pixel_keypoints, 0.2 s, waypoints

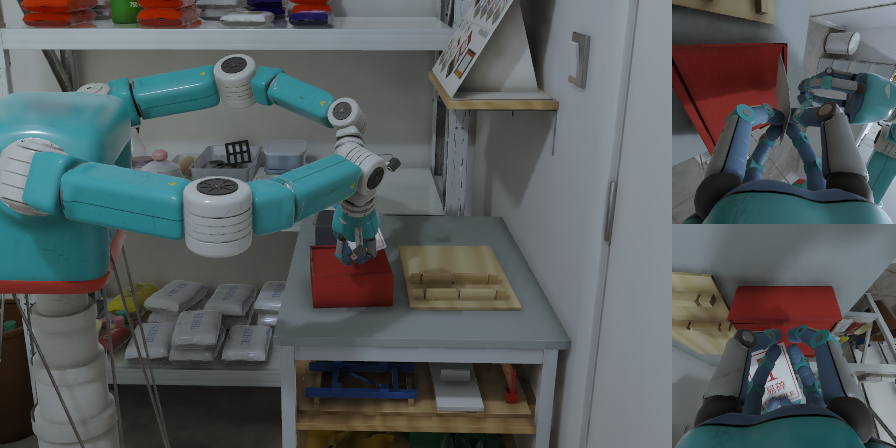R 33 57 1426, -2 69 72, -74 -49 45, 13, tips 0 -13 123, 14 0 123, 0 13 123, -14 0 123. L 34 -20 1504, 5 92 -40, 74 -30 -61, 8, tips 0 12 118, 9 0 117, 0 -10 118, -9 0 117. Base. Camera 608, 0 -95 -31

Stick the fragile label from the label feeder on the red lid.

R520476500523550501511539499i500500500m500500500r500500500 L514403498524480497511489500t500504501i505500501m500494501r495500501 B500500500
